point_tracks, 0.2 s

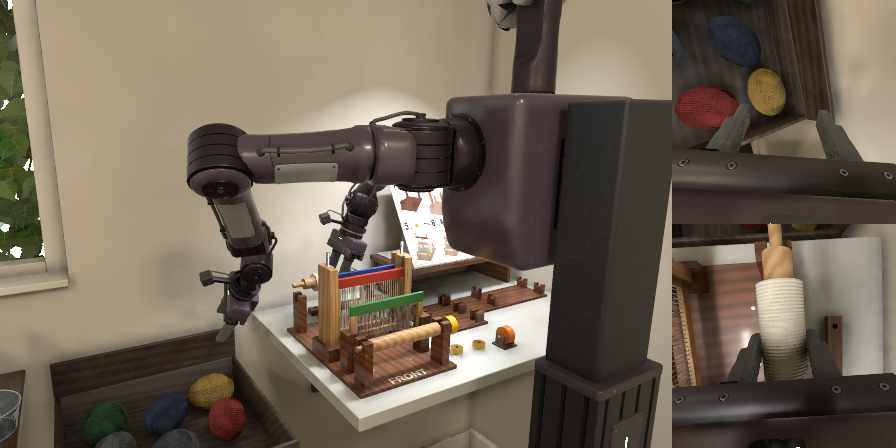R -5 142 1270, -35 93 10, -49 -27 83, 44. L -265 230 1138, -48 69 54, -15 -67 73, 70. Base. Camera 537, 0 -98 -21
0: (349.1, 234.8, 1.258)
1: (339.0, 282.3, 1.244)
2: (327.2, 273.3, 1.297)
10: (240.2, 289.7, 1.073)
11: (221.4, 306.4, 1.171)
12: (220.7, 337.9, 1.105)
base: (0.000, 0.000, 0.000)

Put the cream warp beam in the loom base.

0: (349.5, 237.9, 1.260)
1: (338.3, 284.7, 1.250)
2: (328.2, 276.9, 1.295)
10: (240.4, 289.6, 1.073)
11: (221.6, 306.3, 1.170)
12: (220.9, 337.8, 1.105)
